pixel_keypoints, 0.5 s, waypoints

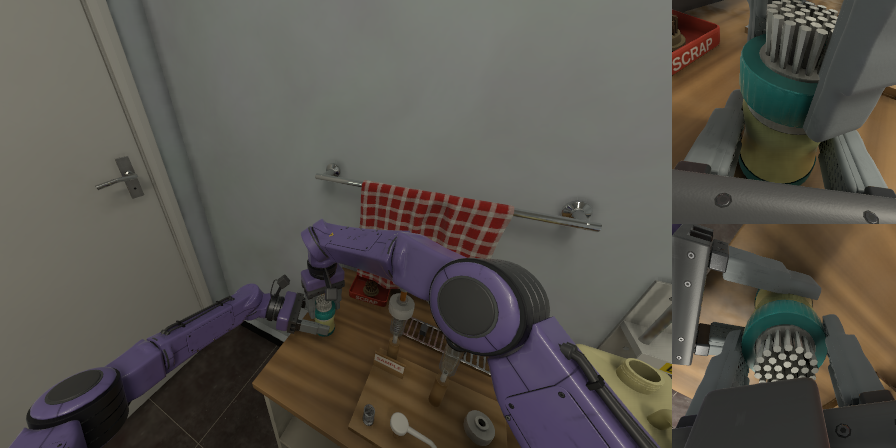R -31 216 639, 0 87 50, 91 -21 37, 58. L -27 257 662, 97 24 3, -9 50 -86, 54. Base. Camera 590, 0 -87 -50

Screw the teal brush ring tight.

R486569501472633492502612509 L446625500487656506491626495 B500500500
